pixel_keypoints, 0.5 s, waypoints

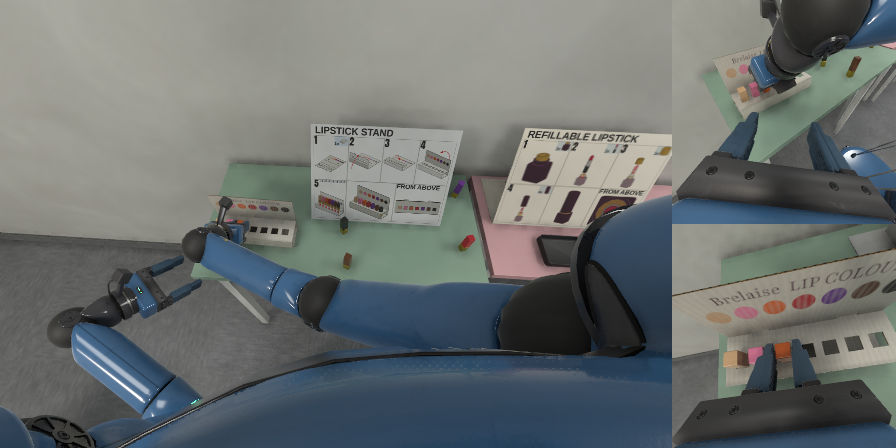R -287 5 849, 7 -19 98, 100 8 -5, 24. L -373 122 707, 59 -34 73, 68 70 -22, 69. Base. Camera 797, 0 -51 -86

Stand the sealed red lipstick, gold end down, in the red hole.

R386517424398501435413504435 L298609501 B500500500
